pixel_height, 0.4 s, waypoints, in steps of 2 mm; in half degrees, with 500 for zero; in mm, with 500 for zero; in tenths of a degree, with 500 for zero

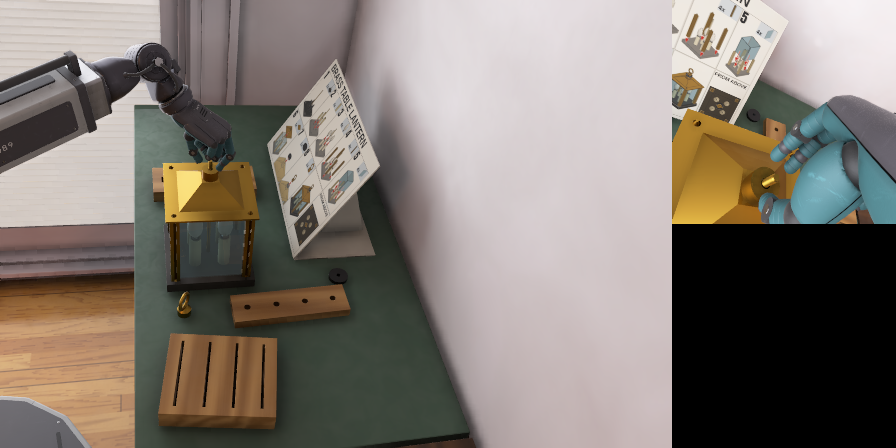R -125 843 1067, 2 100 1, 99 -2 -15, 29, tips 14 23 122, 23 68 123, 4 67 124, -8 29 65, -17 31 56. Base. Camera 1906, 10 67 73, 99 -15 0

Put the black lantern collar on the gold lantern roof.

R225149548500489500525t501489500i500514500m502516499r499501507l500500508 B500500500
